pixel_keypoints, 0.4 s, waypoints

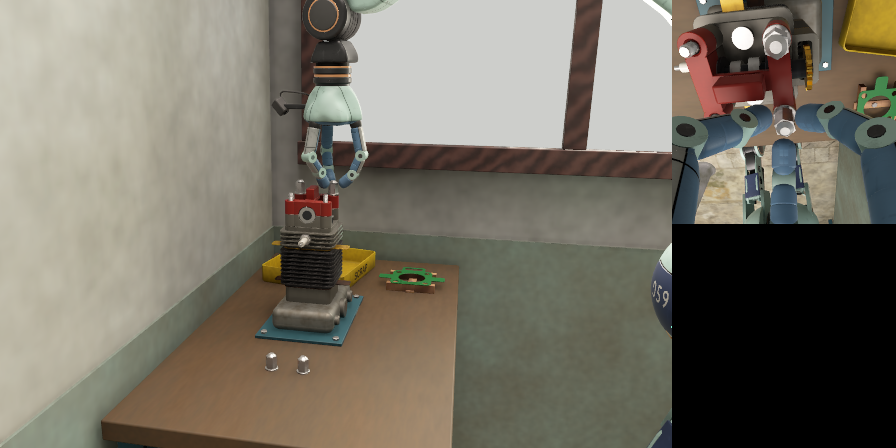R -5 -74 998, 0 97 25, 73 -17 66, 20, tips 0 -18 146, 16 9 146, -16 9 146. Base. Camera 411, 1 -97 -25

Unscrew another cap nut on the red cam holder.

R496323502484435504508433497t500500500i500500500m501500500 B500500500
